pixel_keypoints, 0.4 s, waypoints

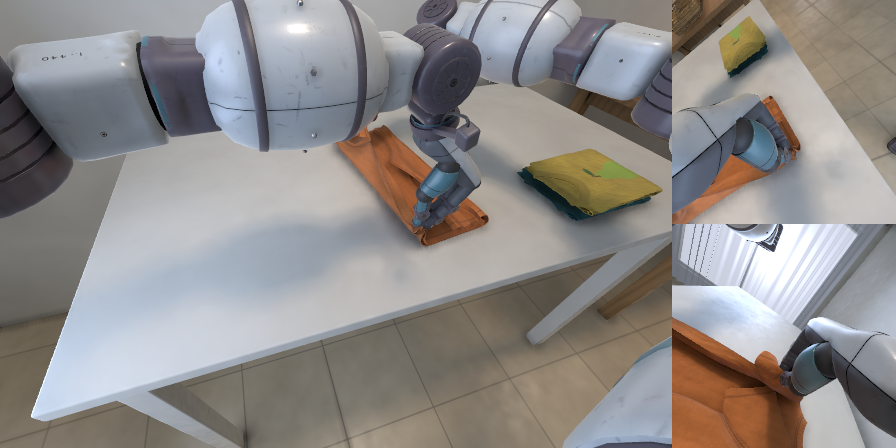R 63 -242 686, -28 75 60, -89 3 -46, 0, tips 17 52 151, 26 68 154, 6 68 154. L 159 -9 521, -30 74 60, -89 1 -46, 0, tips 20 -50 152, 25 -68 154, 6 -64 153. Base. Head -30 46. Camera 1222, 0 -70 -72

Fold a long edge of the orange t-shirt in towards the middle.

R561274536540351526534349525t509528487i503478490m500490495 L634406521588490506595491508t505470486i503522490m500507496 B500500500
